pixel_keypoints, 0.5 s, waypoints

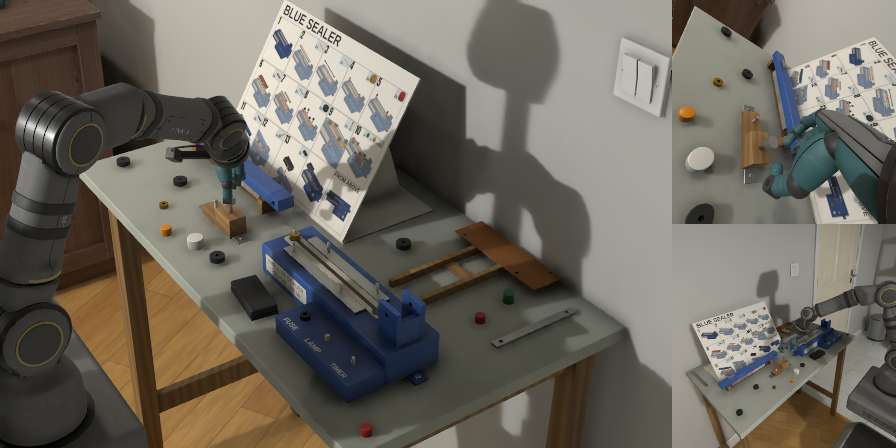R -171 -47 1809, 0 85 53, 13 -53 84, 15, tips 14 20 90, 14 59 92, 6 36 62. Base. Camera 1018, 0 -84 -54

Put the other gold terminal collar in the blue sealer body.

R332339550339440548335424549t500500500i500500500m500500500 B500500500
